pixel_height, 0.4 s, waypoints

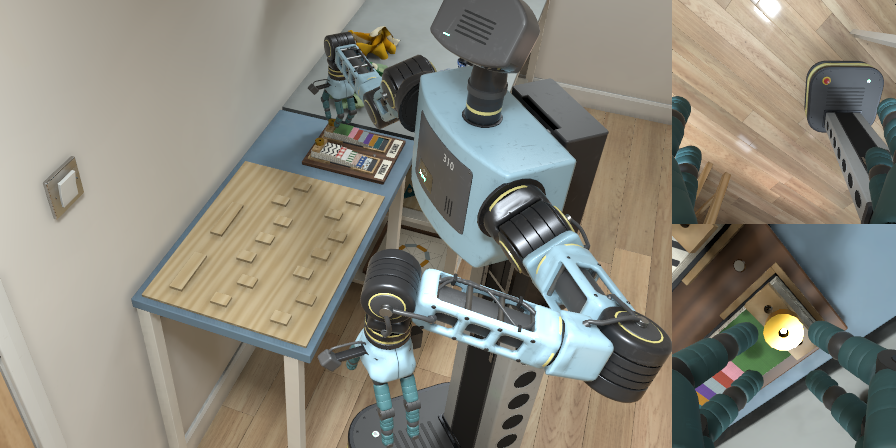R 26 1223 1799, 0 100 0, -48 0 88, 30, tips 18 -24 131, 19 23 131, -19 23 131, -19 -22 131. L 77 891 633, 0 100 0, -35 0 94, 112, tips 19 66 131, 19 -66 131, -19 -66 131, -19 66 131. Base. Camera 1288, 1 67 74, 100 -2 0

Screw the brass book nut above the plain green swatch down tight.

R332114066501382501499t500500500i500501500m500500500r500500500 L380394397500500500500 B500500500
